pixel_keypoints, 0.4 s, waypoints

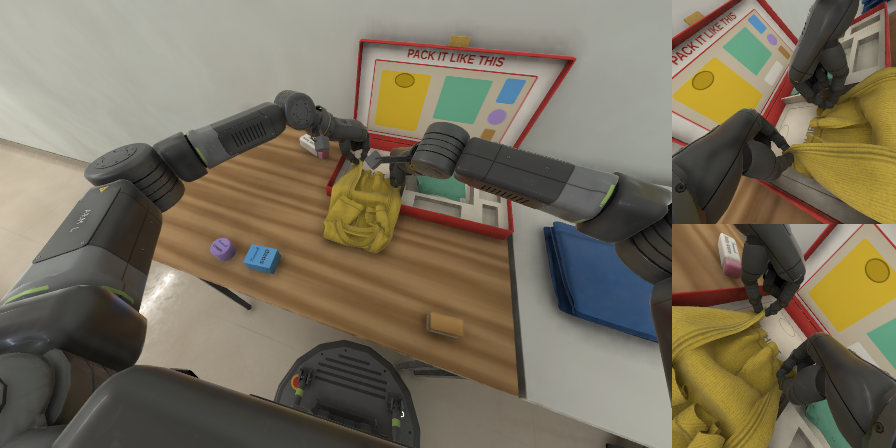R 153 -105 586, 3 51 86, -7 -85 52, 0, tips 12 45 121, 17 53 123, 7 45 63, -10 43 56, -22 42 51. L 62 -178 618, 25 47 85, -90 43 2, 0, tips 16 -41 123, 16 -56 125, 7 -45 63, -10 -43 56, -22 -42 51. Base. Camera 454, -4 -55 -83

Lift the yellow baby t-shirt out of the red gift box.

R567379491558439495556430495t507521490i504478488m500500500r500500500l501499501 L513346501518405500524400500t503475488i505527486m500500500r500500500l500500500
